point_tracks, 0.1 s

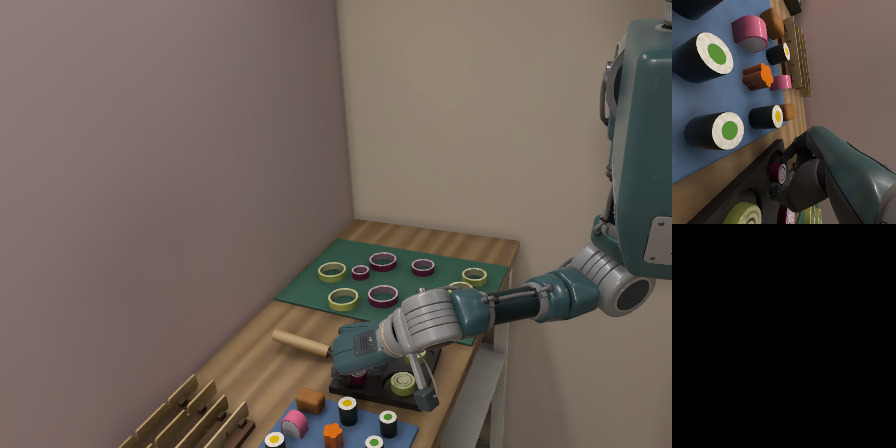R 37 250 942, 4 48 87, -100 8 0, 17, tips 15 24 125, 16 69 125, 6 43 72, -10 40 64, -21 39 58. Base. Camera 660, -9 -90 -43
0: (356.4, 351.5, 0.837)
1: (367.9, 370.9, 0.942)
2: (345.7, 372.8, 0.942)
3: (0.015, 0.024, 0.125)
4: (0.016, 0.069, 0.125)
5: (0.006, 0.043, 0.072)
6: (-0.010, 0.040, 0.064)
7: (-0.021, 0.039, 0.058)
base: (0.000, 0.000, 0.000)

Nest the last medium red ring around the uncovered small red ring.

0: (356.3, 349.9, 0.836)
1: (368.1, 369.6, 0.941)
2: (345.3, 371.4, 0.941)
3: (0.015, 0.022, 0.125)
4: (0.015, 0.070, 0.125)
5: (0.006, 0.043, 0.074)
6: (-0.010, 0.040, 0.065)
7: (-0.021, 0.039, 0.059)
